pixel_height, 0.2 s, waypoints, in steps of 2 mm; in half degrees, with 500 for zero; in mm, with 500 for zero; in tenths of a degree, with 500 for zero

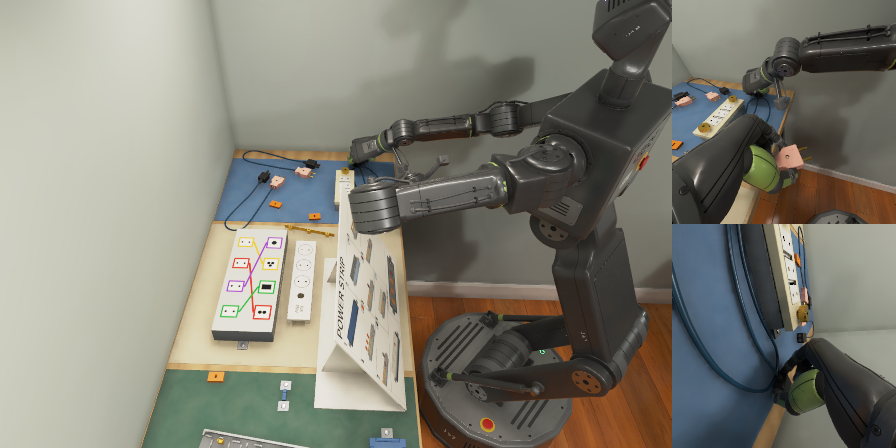R 79 952 1275, -16 81 57, -96 -1 -27, 10, tips 15 29 124, 15 65 125, 6 44 72, -10 40 64, -21 39 57. L 245 874 1016, 49 82 28, 51 -1 -86, 17, tips 16 -24 124, 15 -67 125, 7 -45 63, -10 -43 55, -22 -42 50. Base. Camera 1768, 0 70 72, 100 -1 0

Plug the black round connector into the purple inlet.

R357162408500500500490t504534485i507466484m500500497r500500497l501501498 L419195447500500500484t501481495i503518495m500500500r500500500l500500500 B500500500
